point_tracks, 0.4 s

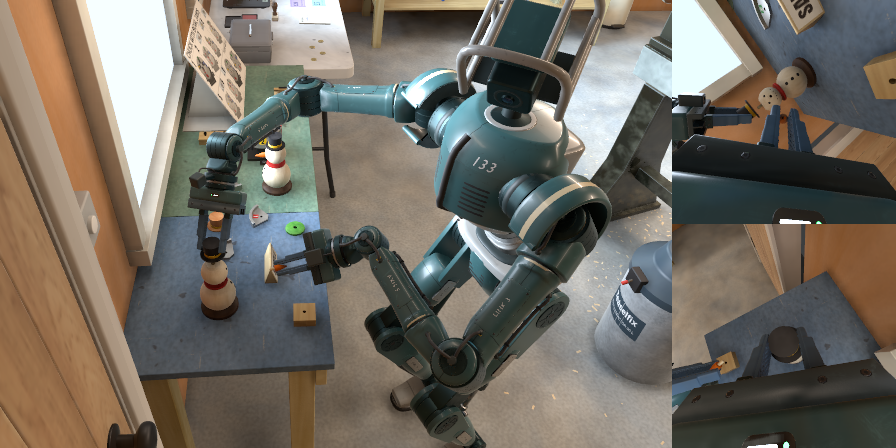R -262 46 1222, -14 99 4, -98 -15 11, 36. L -117 93 1255, -91 25 33, 24 97 -9, 12. Base. Camera 1057, 3 -74 -67
0: (218.4, 188.2, 1.217)
1: (223.6, 246.7, 1.219)
2: (198.1, 242.6, 1.226)
10: (331.3, 252.9, 1.216)
11: (282.6, 273.4, 1.254)
12: (279.2, 258.8, 1.257)
base: (0.000, 0.000, 0.000)

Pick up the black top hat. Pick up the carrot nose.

0: (218.6, 197.5, 1.225)
1: (220.0, 255.0, 1.228)
2: (201.8, 252.1, 1.233)
10: (331.3, 252.8, 1.216)
11: (282.0, 270.5, 1.254)
12: (279.9, 261.5, 1.256)
